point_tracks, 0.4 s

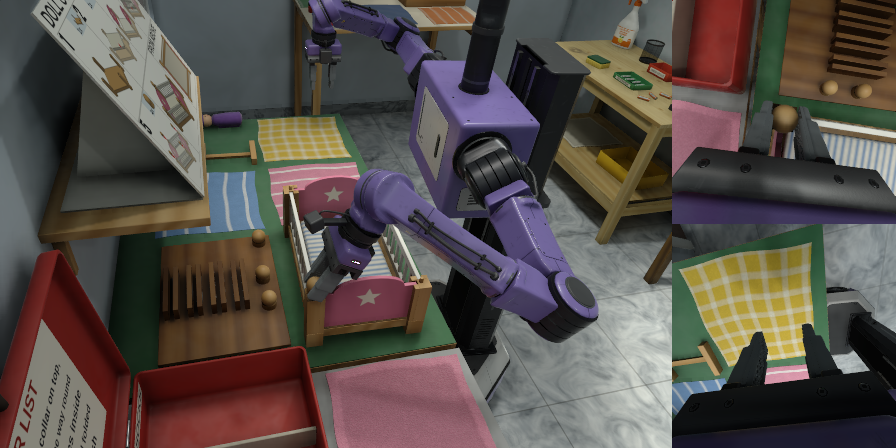R -41 -408 1490, -5 77 63, 98 -9 19, 43. L -35 107 882, -52 72 46, -20 -62 75, 29. Base. Camera 793, 5 -77 -63
0: (322.5, 41.8, 1.414)
1: (310.2, 83.3, 1.484)
2: (331.6, 82.5, 1.497)
10: (352.4, 235.6, 0.828)
11: (312.5, 275.1, 0.901)
12: (317.3, 295.2, 0.864)
base: (0.000, 0.000, 0.000)

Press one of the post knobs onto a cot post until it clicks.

0: (322.1, 41.9, 1.413)
1: (309.8, 83.4, 1.484)
2: (331.2, 82.6, 1.496)
10: (350.5, 240.5, 0.834)
11: (313.7, 285.2, 0.898)
12: (315.7, 293.6, 0.883)
